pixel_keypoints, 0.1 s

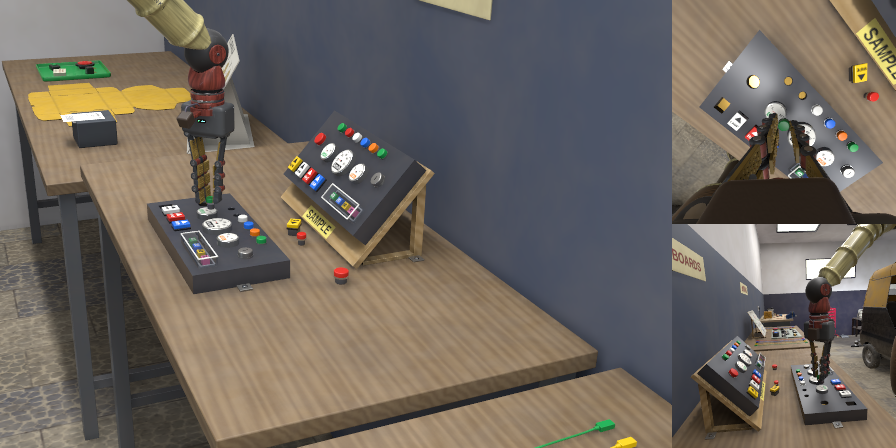R -249 -63 1694, -3 93 37, 94 15 -30, 18. Camera 1545, 2 -92 -38

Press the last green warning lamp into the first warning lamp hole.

R387361525383444527395449525
